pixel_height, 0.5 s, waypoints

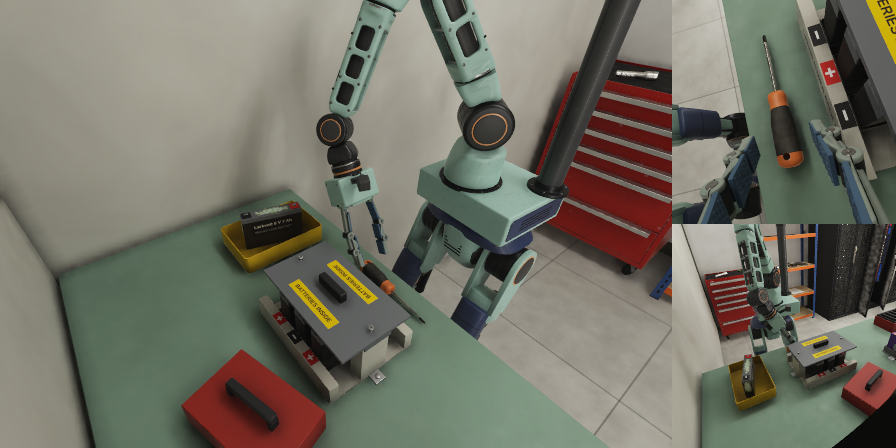R 77 561 635, 28 88 -38, -81 1 -59, 58. Base. Camera 636, 0 61 80, 100 0 0

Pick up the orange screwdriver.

R374270028500501500500 B500500500
